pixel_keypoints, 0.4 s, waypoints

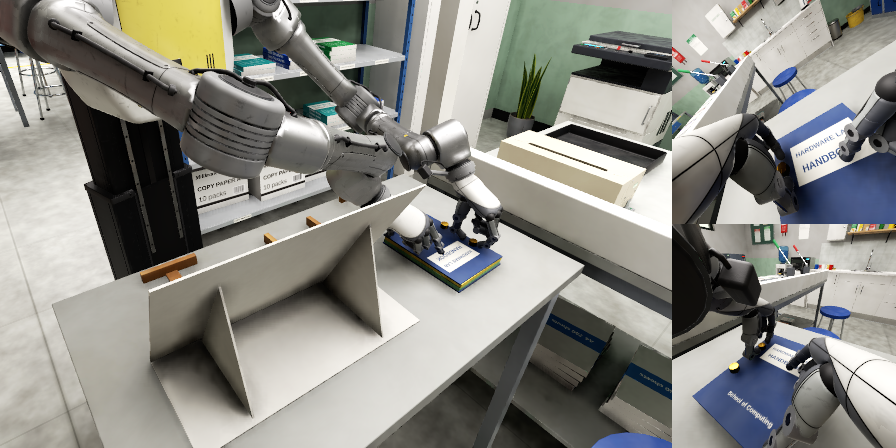R 176 33 927, 26 47 84, 81 38 -46, 71, tips 9 -9 133, 16 109 135, 7 47 81, -11 43 72. L 302 40 940, -2 85 53, -74 -37 56, 15, tips 16 -29 122, 18 -73 124, 7 -47 80, -11 -43 71. Base. Camera 565, 4 -84 -55

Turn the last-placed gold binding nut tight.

R571488509562518504592538512t500503501i497488502m500500500r501500500 L648455500631522497641528503t501492500i501508500m500499499r500500500 B500500500
